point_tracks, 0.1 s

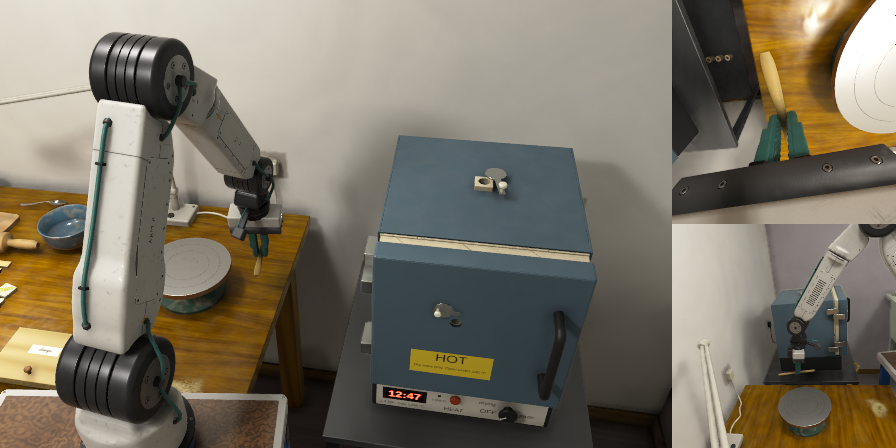R -170 59 1460, 3 72 69, -100 -1 5, 10. Camera 1057, -2 -79 -61
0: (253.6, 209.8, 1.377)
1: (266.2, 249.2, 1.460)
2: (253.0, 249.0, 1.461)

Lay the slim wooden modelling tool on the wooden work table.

0: (252.8, 215.6, 1.414)
1: (263.0, 253.6, 1.496)
2: (254.4, 253.4, 1.497)
